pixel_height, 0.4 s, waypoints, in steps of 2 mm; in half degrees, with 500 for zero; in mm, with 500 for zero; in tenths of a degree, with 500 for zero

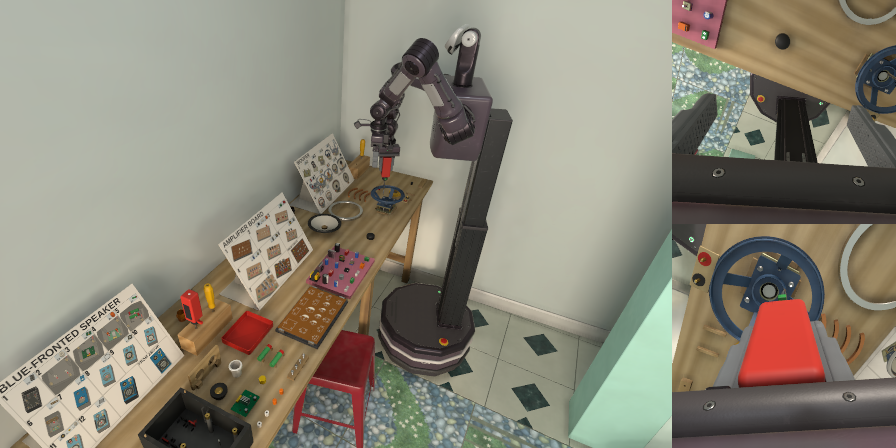R 270 917 1833, 0 100 0, -100 0 -7, 42. L 189 752 1593, 0 100 0, 16 0 99, 110. Base. Camera 1964, 2 57 82, 100 -3 0

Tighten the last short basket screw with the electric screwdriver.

R385167524500500500488 L376157606500500500500 B449468499
